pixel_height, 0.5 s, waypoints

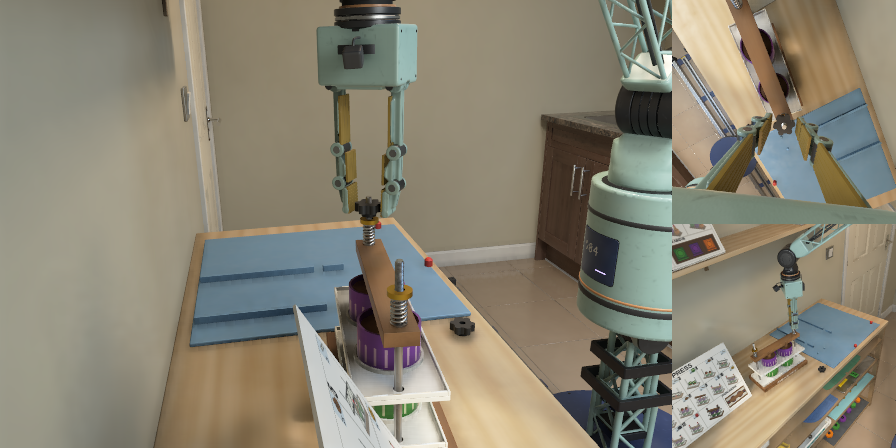R 43 225 790, 0 100 0, -90 0 43, 48. Camera 486, -1 32 95, 100 3 0

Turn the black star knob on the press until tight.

R368196262501409500500
